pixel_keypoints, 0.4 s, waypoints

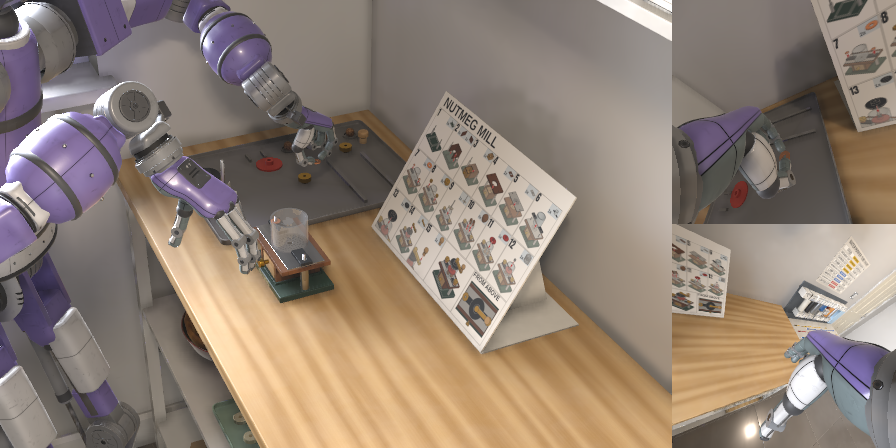R -167 32 1451, 0 85 53, 93 19 -30, 96, tips 15 -12 123, 21 106 124, 4 106 125, -13 107 122. L -39 -120 2083, 1 84 54, -71 39 -59, 4, tips 18 -32 107, 18 -59 108, 6 -44 66, -10 -42 59. Base. Camera 1120, 0 -84 -54

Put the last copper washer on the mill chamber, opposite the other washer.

R372419500340521500416546500 L473349443471437447479434443t500497498i501505498m500500499r500499499 B500500500
